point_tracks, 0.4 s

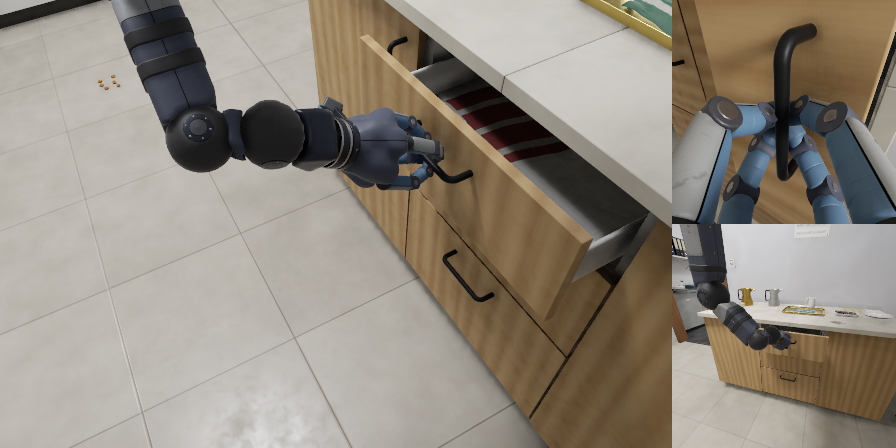R 128 -93 707, 78 1 62, 62 -6 -78, 0, tips 0 -9 144, 5 -2 144, -2 5 145, -5 0 144. Base. Camera 1204, -6 -64 -77
0: (362.7, 146.2, 0.632)
1: (423.1, 156.1, 0.714)
2: (434.2, 153.6, 0.699)
3: (0.000, -0.009, 0.144)
4: (0.005, -0.002, 0.144)
5: (-0.002, 0.005, 0.145)
6: (-0.005, 0.000, 0.144)
base: (0.000, 0.000, 0.000)

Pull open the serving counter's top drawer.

0: (361.7, 145.6, 0.630)
1: (422.4, 155.7, 0.712)
2: (433.6, 153.3, 0.697)
3: (0.000, 0.019, 0.123)
4: (-0.033, 0.000, 0.107)
5: (0.000, -0.033, 0.107)
6: (0.033, 0.000, 0.107)
base: (-0.015, 0.000, 0.000)
